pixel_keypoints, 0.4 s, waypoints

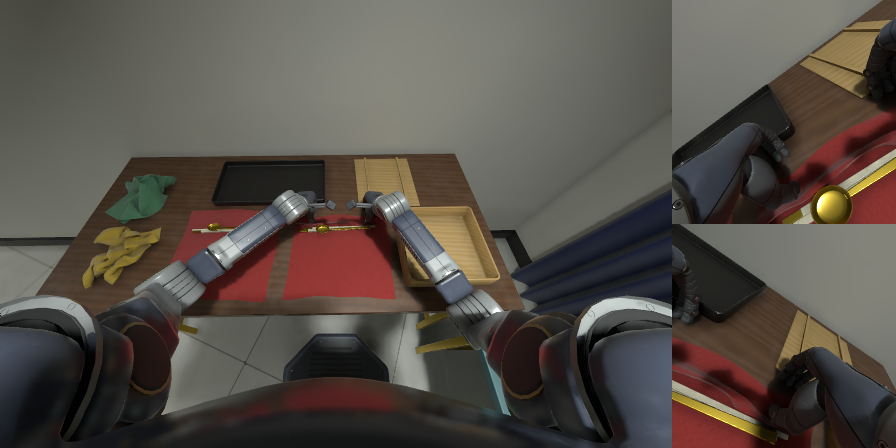R 109 -36 806, -10 51 86, 0 -86 51, 37, tips 15 21 124, 21 73 125, 4 73 125, -12 73 121, -28 75 109. L -82 -35 805, 10 51 85, -1 86 -51, 38, tips 16 -20 125, 21 -73 126, 4 -73 125, -12 -73 121, -28 -75 109. Base. Head 0 57. Camera 674, 0 -54 -84

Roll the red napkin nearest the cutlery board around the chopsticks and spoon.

R536452509530497498529474509t499496501i500500500m500500500r500500500l500500500 L469453512476497501477474511t500502500i500500500m499499500r500500500l500500500 B500500500
